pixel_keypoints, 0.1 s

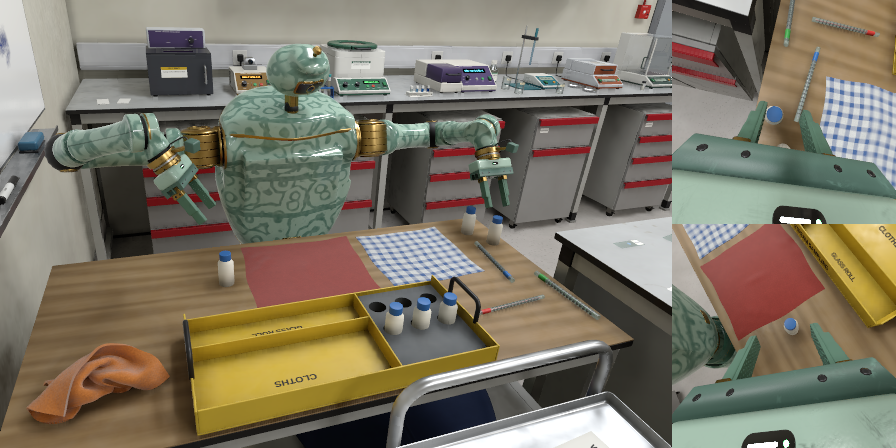R -292 -31 1105, 53 76 37, -3 45 -89, 71. L 447 -59 1376, 15 98 -12, -94 10 -32, 46. Base. Camera 1462, 5 -90 -44

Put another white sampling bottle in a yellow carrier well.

R334413500 L653404508651467508671463508 B500500500
